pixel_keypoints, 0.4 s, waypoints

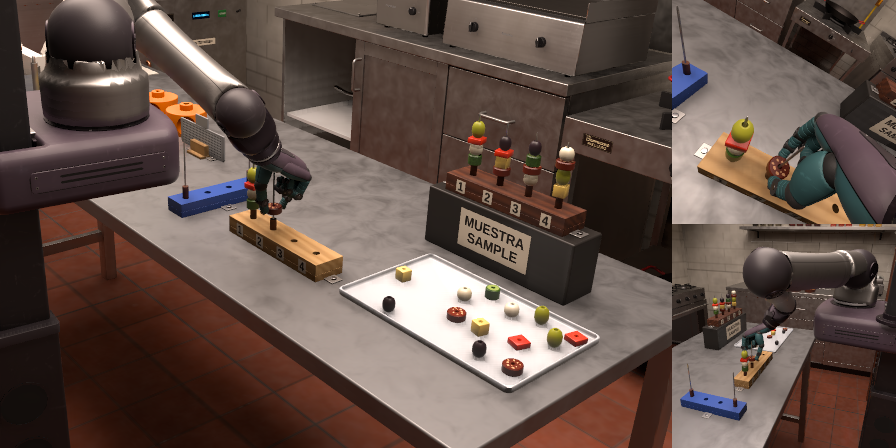R -107 -34 1482, -18 82 54, 76 -23 61, 14, tips 15 26 124, 15 65 125, 7 45 63, -10 42 56, -22 42 51. Base. Camera 657, 5 -91 -41

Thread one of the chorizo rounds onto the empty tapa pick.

R449392503434482506443477501t500508498i501493498m500500500r500499501l500500500 B500500500
